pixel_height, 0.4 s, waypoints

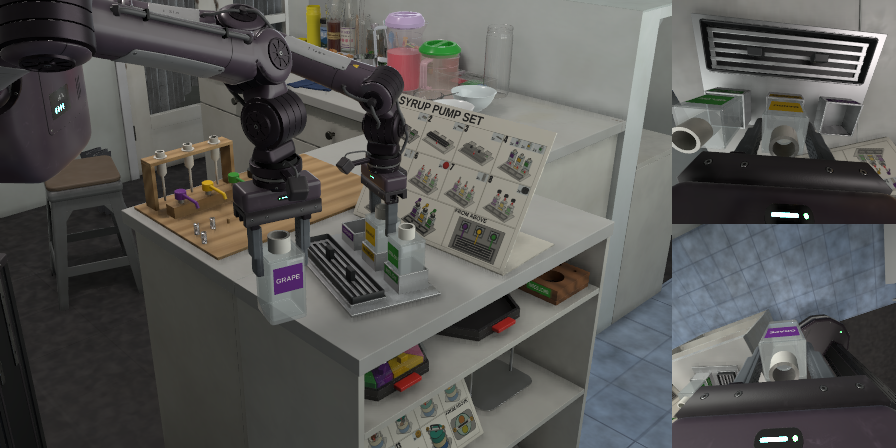R -86 522 976, -1 100 0, -89 0 -45, 55. L 85 688 1440, 0 100 0, -41 0 91, 55. Base. Camera 783, -1 43 90, 100 1 0

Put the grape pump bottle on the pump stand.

R279260261500500500490 L382223095500500500522 B500500500
